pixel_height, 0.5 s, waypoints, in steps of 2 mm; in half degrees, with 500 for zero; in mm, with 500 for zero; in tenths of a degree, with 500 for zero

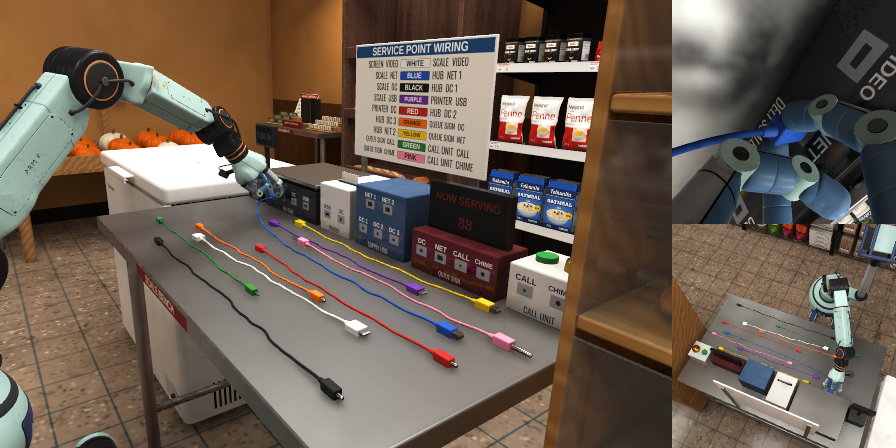R -165 306 1314, 51 78 36, 63 -63 46, 20, tips 0 29 102, 13 0 141, -13 1 142. Base. Camera 1153, 0 28 96, 100 -1 0

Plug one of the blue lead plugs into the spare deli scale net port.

R278196422500501500485t500499499i480501490m520500490 B500500500
